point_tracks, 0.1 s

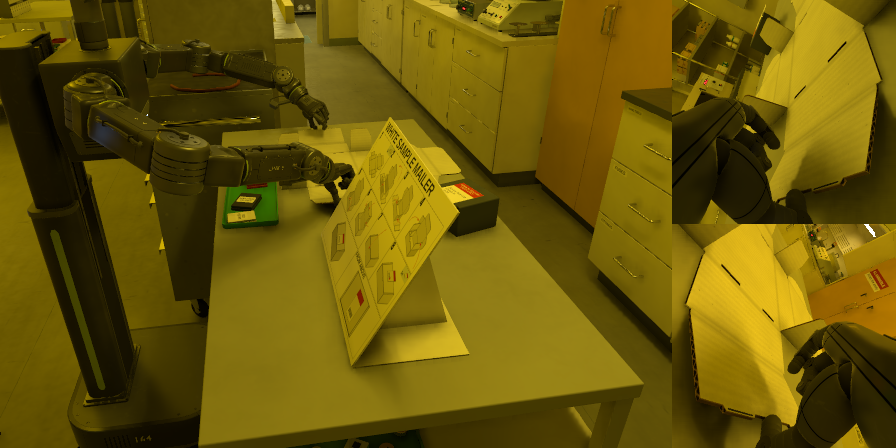R 21 -68 1332, 43 73 53, 27 -66 70, 26, tips 13 12 91, 13 65 91, 5 37 62, -8 34 56, -17 33 50. L -47 -297 1747, 44 78 44, -51 -18 84, 26, tips 13 -13 91, 13 -66 91, 5 -37 62, -8 -34 55, -18 -32 50. Base. Camera 621, -2 -87 -49
0: (321.8, 155.6, 1.269)
1: (341.1, 201.2, 1.316)
2: (346.0, 189.1, 1.348)
3: (0.013, 0.012, 0.091)
4: (0.013, 0.065, 0.091)
5: (0.005, 0.037, 0.062)
6: (-0.008, 0.034, 0.056)
7: (-0.017, 0.033, 0.050)
10: (302.5, 96.0, 1.694)
11: (316.6, 129.1, 1.766)
12: (323.6, 129.7, 1.727)
13: (0.013, -0.013, 0.091)
14: (0.013, -0.066, 0.091)
15: (0.005, -0.037, 0.062)
16: (-0.008, -0.034, 0.055)
17: (-0.018, -0.032, 0.050)
base: (0.000, 0.000, 0.000)

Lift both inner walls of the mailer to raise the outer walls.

0: (321.8, 155.4, 1.272)
1: (341.8, 198.6, 1.326)
2: (345.1, 190.7, 1.347)
3: (0.019, 0.018, 0.087)
4: (0.013, 0.066, 0.091)
5: (0.005, 0.037, 0.063)
10: (302.8, 96.9, 1.691)
11: (318.1, 130.2, 1.755)
12: (322.7, 130.6, 1.730)
13: (0.018, -0.018, 0.088)
15: (0.005, -0.037, 0.063)
16: (-0.009, -0.034, 0.056)
